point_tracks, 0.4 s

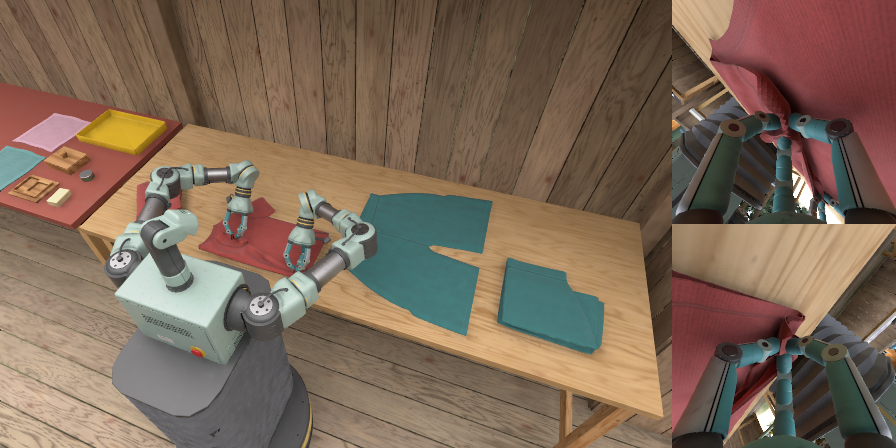R -139 154 1488, -21 97 16, -29 9 -95, 6, tips 0 -12 144, 9 5 143, -9 5 144. L -379 40 1597, -21 96 17, 29 -10 95, 7, tips 0 13 145, 10 -5 144, -10 -5 144. Base. Camera 1226, -3 -67 -74
0: (302.1, 233.9, 1.469)
1: (296.8, 265.9, 1.500)
2: (294.0, 267.3, 1.476)
3: (0.000, -0.012, 0.144)
4: (0.009, 0.005, 0.143)
5: (-0.009, 0.005, 0.144)
10: (240.2, 202.8, 1.577)
11: (236.7, 233.2, 1.610)
12: (232.9, 234.1, 1.584)
13: (0.000, 0.013, 0.145)
14: (0.010, -0.005, 0.144)
15: (-0.010, -0.005, 0.144)
base: (0.000, 0.000, 0.000)

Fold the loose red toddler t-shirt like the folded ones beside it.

0: (302.7, 232.0, 1.470)
1: (298.9, 263.4, 1.514)
2: (293.1, 266.2, 1.464)
3: (0.000, -0.026, 0.146)
4: (0.022, 0.013, 0.146)
5: (-0.022, 0.013, 0.147)
10: (240.9, 201.3, 1.578)
11: (239.1, 231.3, 1.624)
12: (231.8, 233.0, 1.573)
13: (0.000, 0.026, 0.146)
14: (0.022, -0.013, 0.147)
15: (-0.022, -0.013, 0.147)
